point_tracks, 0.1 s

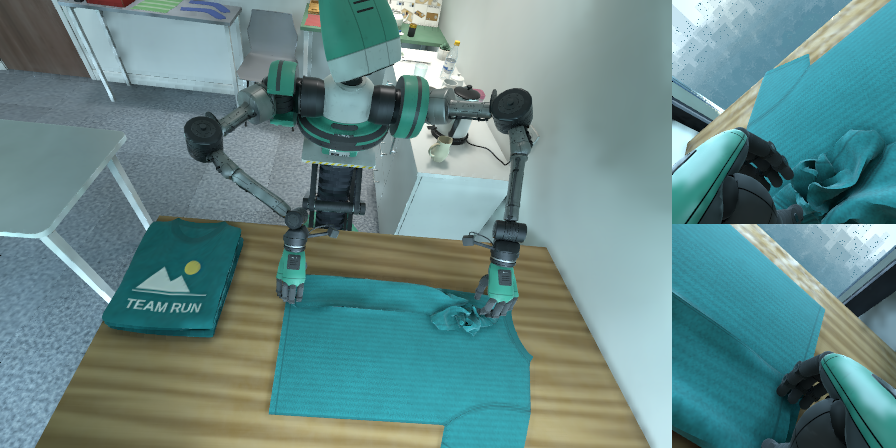R -113 189 890, -11 64 76, -2 76 -64, 46, tips 15 16 124, 21 77 126, 4 77 125, -12 78 122, -28 80 109. L 404 222 848, -9 64 76, 2 -76 65, 26, tips 15 -26 124, 21 -67 125, 4 -67 125, -12 -68 122, -28 -70 109. Base. Camera 829, 10 -64 -76
0: (297.2, 265.7, 0.798)
1: (297.7, 277.5, 0.911)
2: (295.4, 297.8, 0.869)
3: (0.015, 0.016, 0.124)
4: (0.021, 0.077, 0.126)
5: (0.004, 0.077, 0.125)
6: (-0.012, 0.078, 0.122)
7: (-0.028, 0.080, 0.109)
10: (501.2, 280.9, 0.756)
11: (476.9, 294.6, 0.862)
12: (481.6, 310.0, 0.833)
13: (0.015, -0.026, 0.124)
14: (0.021, -0.067, 0.125)
15: (0.004, -0.067, 0.125)
16: (-0.012, -0.068, 0.122)
17: (-0.028, -0.070, 0.109)
base: (0.000, 0.000, 0.000)

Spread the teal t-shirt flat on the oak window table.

0: (296.9, 266.0, 0.799)
1: (297.5, 277.6, 0.912)
2: (295.1, 298.0, 0.870)
3: (0.014, 0.016, 0.124)
4: (0.022, 0.078, 0.126)
6: (-0.012, 0.077, 0.122)
7: (-0.028, 0.079, 0.109)
10: (514.0, 276.2, 0.746)
11: (487.7, 290.6, 0.852)
12: (493.1, 306.2, 0.822)
13: (0.015, -0.027, 0.124)
15: (0.004, -0.068, 0.125)
